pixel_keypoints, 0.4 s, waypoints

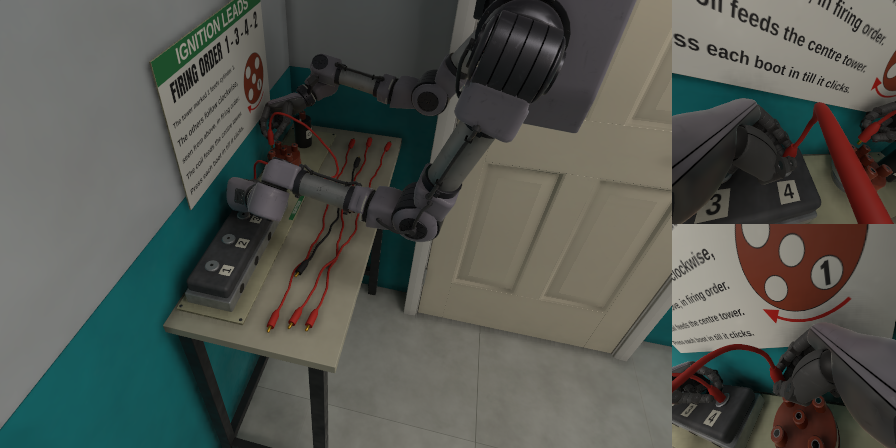R -180 -250 1286, -24 96 -18, -96 -21 16, 9, tips 13 34 124, 22 60 125, 5 57 125, -12 43 56, -28 40 51. L -211 -98 1185, 17 -12 98, 98 15 -15, 9, tips 16 -33 124, 21 -58 126, 5 -57 126, -12 -43 56, -28 -40 50. Base. Camera 1647, 1 -74 -68

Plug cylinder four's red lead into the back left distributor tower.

R446310502438369503432368501t505523492i499488495m500489494r500500500l500500500 L401446501422444502415442501t504471488i499516494m500518490r500501501l500500500 B500500500
